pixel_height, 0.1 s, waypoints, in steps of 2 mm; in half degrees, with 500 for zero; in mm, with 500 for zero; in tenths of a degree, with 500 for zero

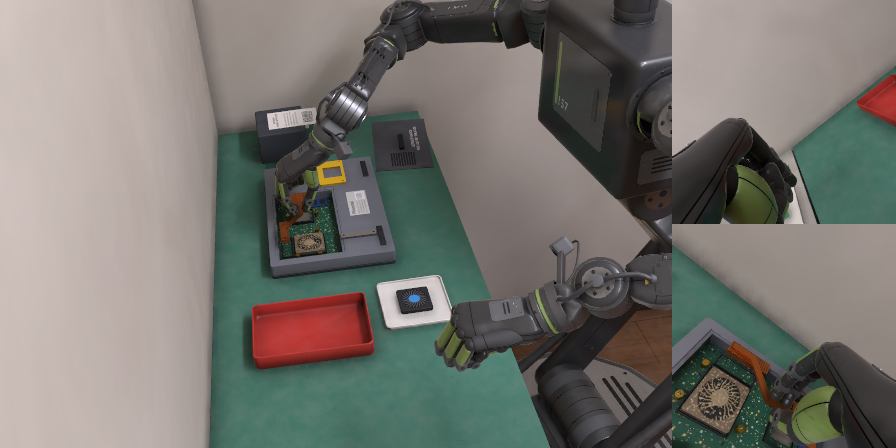R -143 903 1279, -2 100 -1, -99 -2 -10, 3, tips 15 37 124, 24 55 125, 7 55 125, -10 42 56, -22 42 51. L 94 792 744, -42 91 2, 91 42 -2, 0, tips 22 -44 81, 17 -48 125, 6 -44 74, -10 -40 66, -22 -39 60. Base. Camera 1769, -5 60 80, 100 8 0

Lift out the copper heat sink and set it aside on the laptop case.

R301203435500499499497t501516494i498493497m499493496r500500500l501499501 L453360488500500500500t500499500i500500500m501501501r500500500l500500500 B500500500
